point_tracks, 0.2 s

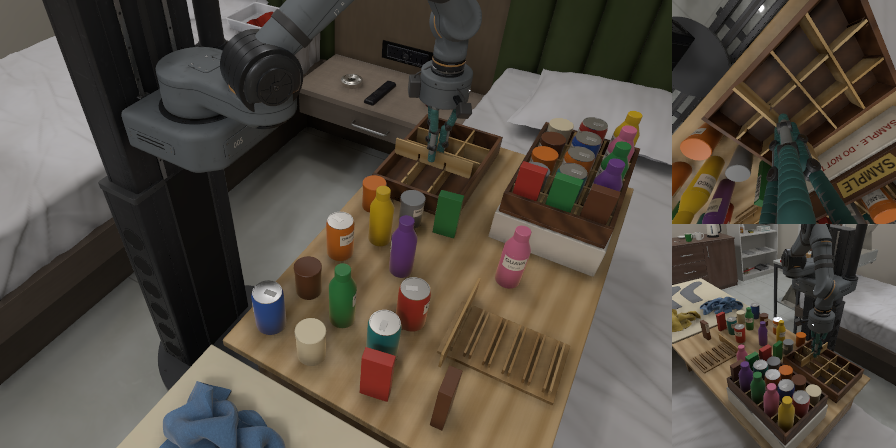R 215 -155 1162, 0 73 69, 52 -58 62, 9. Base. Camera 1562, 0 -73 -69
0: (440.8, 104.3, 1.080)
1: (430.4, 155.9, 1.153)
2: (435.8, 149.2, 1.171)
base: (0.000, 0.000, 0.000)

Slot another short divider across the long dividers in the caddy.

0: (439.5, 112.9, 1.092)
1: (430.2, 162.2, 1.168)
2: (433.9, 157.5, 1.181)
